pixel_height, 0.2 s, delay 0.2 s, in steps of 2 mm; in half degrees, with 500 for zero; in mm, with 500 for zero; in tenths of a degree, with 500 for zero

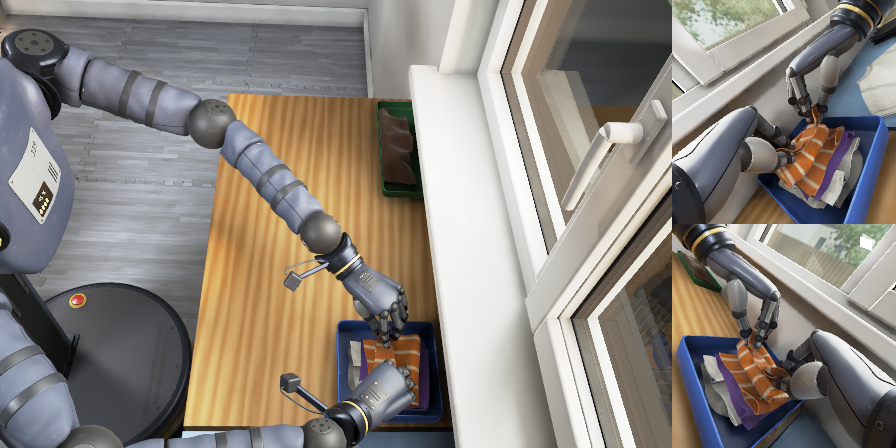R 145 1000 404, 31 87 37, 66 -48 58, 0, tips 15 38 126, 21 51 126, 4 52 126, -12 47 121, -27 49 110. L 143 1001 486, 32 87 -36, -67 48 57, 0, tips 15 -39 126, 22 -53 126, 4 -49 126, -13 -47 122, -27 -49 109. Base. Camera 1846, 4 80 59, 100 -5 0

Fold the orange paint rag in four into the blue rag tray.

R382385412496504506500t502524491i498486494m500493497r500500500l500500500 L378343412503496506500t500486496i499509497m500505497r500500500l500500500 B500500500
